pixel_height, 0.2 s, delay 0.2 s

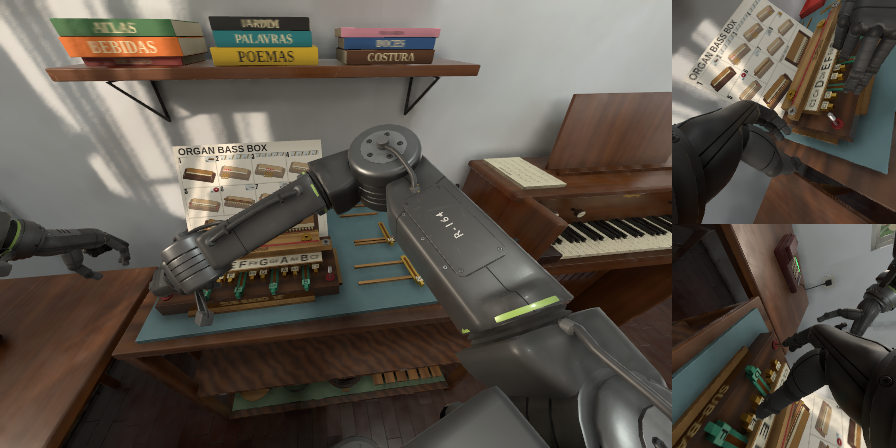R -300 402 271, -7 87 50, -99 0 -14, 81, tips 12 -10 103, 20 88 105, 6 89 105, -8 33 55, -18 33 50. L -466 368 297, 0 100 0, -49 0 -87, 32, tips 12 -17 104, 20 -62 105, 5 -61 105, -8 -34 55, -18 -32 50. Base. Head -24 40. Camera 520, 0 64 77, 100 0 0

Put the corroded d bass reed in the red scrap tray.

R191286118493523505475t500512501i500483500m500480500l500500500 L109266152500500500499t500500500m500501500r500500500l501500500 B500500500 E501500
